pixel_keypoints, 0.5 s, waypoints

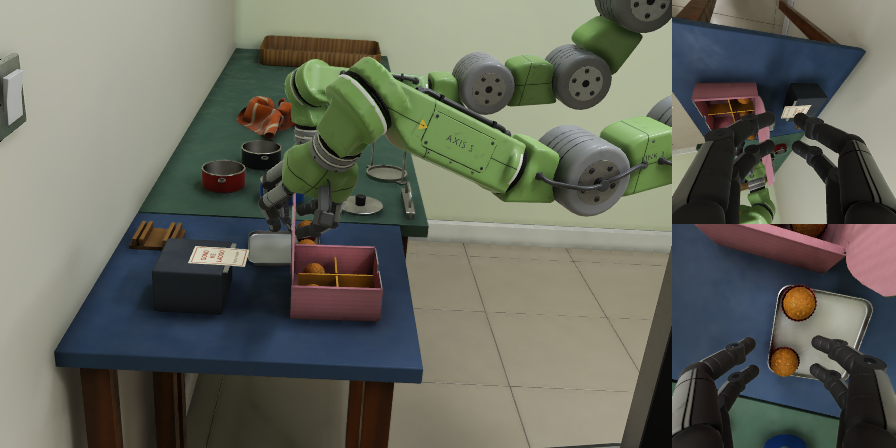R -50 -8 1444, -3 94 34, -96 7 -28, 62, tips 18 -39 147, 18 39 146, -18 39 147, -18 -39 147. L -62 -11 1048, -39 50 77, -92 -23 -31, 20, tips 18 18 147, 18 -18 147, -18 -18 147, -18 18 147. Base. Camera 652, 5 -91 -42

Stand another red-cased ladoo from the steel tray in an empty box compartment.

R473414506492503505453508506t500500500i500500500m500500499r500499500 L486413500442483501466492499i500500500m500500500r500500500 B500500500
